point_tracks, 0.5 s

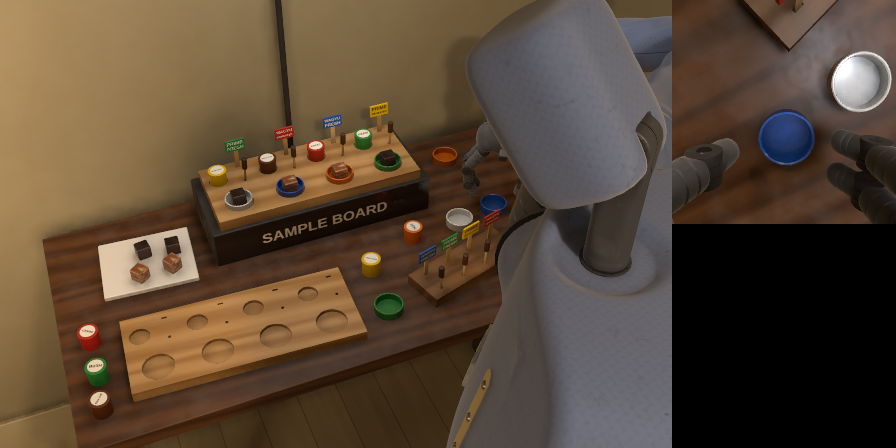R 361 -85 1931, 3 75 66, -98 -12 18, 75, tips 0 -50 176, 15 48 178, -15 48 178. Base. Camera 1298, -4 -75 -66
0: (501.4, 141.7, 1.851)
1: (517.5, 187.5, 1.922)
2: (474.6, 182.7, 1.939)
3: (0.000, -0.050, 0.176)
4: (0.015, 0.048, 0.178)
5: (-0.015, 0.048, 0.178)
base: (0.000, 0.000, 0.000)

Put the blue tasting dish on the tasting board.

0: (498.9, 156.4, 1.877)
1: (515.0, 201.0, 1.949)
2: (472.4, 196.1, 1.965)
4: (0.015, 0.049, 0.178)
5: (-0.015, 0.049, 0.178)
